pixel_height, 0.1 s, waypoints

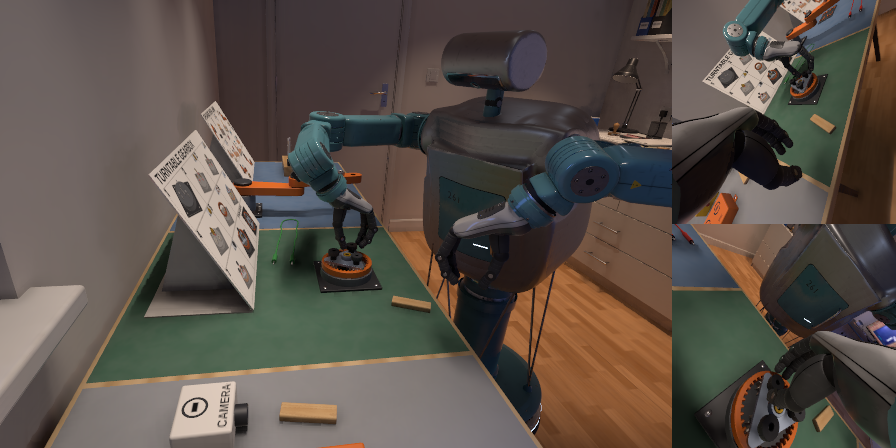R 53 370 788, 1 100 -1, 92 -1 40, 25, tips 15 27 124, 24 67 125, 6 67 125. L 226 307 540, 0 100 0, 91 0 -42, 29, tips 15 -25 124, 24 -69 125, 6 -68 125. Base. Camera 440, 2 38 92, 100 -5 0

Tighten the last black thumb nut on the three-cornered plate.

R351241069501466502499t500500500i500500500m500499501 L468276133500500500501t500500500i500501500m500500500 B500500500
